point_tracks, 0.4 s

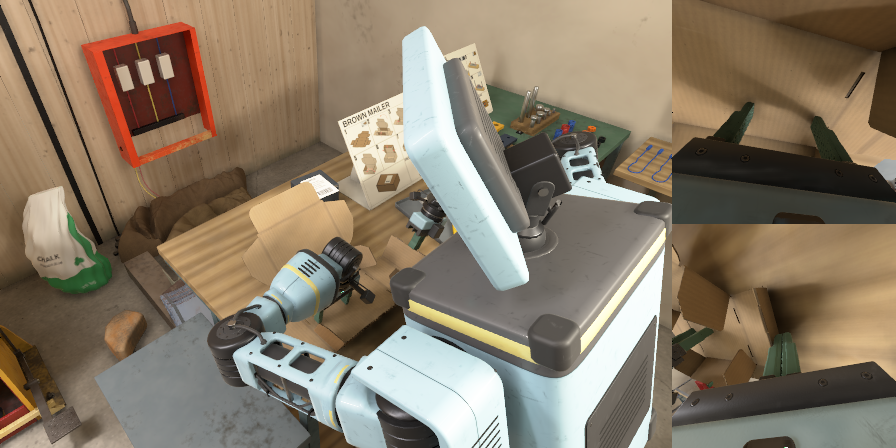R 207 78 1257, -39 83 40, 68 -4 74, 0. L -10 213 1143, -11 67 73, -74 43 -51, 80. Base. Camera 1760, -1 -77 -64
0: (430.0, 215.0, 1.208)
1: (407.5, 251.5, 1.250)
2: (411.5, 250.8, 1.264)
10: (336.3, 279.8, 1.056)
11: (315.9, 318.2, 1.118)
12: (345.6, 297.3, 1.169)
base: (0.000, 0.000, 0.000)

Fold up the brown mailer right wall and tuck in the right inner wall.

0: (430.5, 213.2, 1.211)
1: (407.6, 250.5, 1.245)
2: (412.3, 249.9, 1.264)
10: (335.8, 282.8, 1.063)
11: (316.0, 321.4, 1.124)
12: (345.4, 300.1, 1.176)
